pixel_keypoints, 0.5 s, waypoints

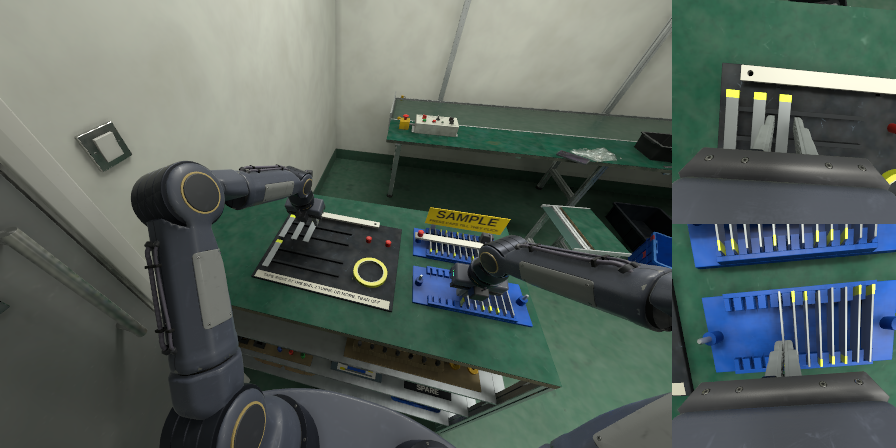R 339 182 663, 6 54 84, 97 15 -17, 2. L -85 -10 838, 9 44 89, 96 19 -19, 27. Base. Camera 635, 0 -72 -70

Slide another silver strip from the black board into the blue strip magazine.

R642587505615601514630606510 L468478524478504524472502518
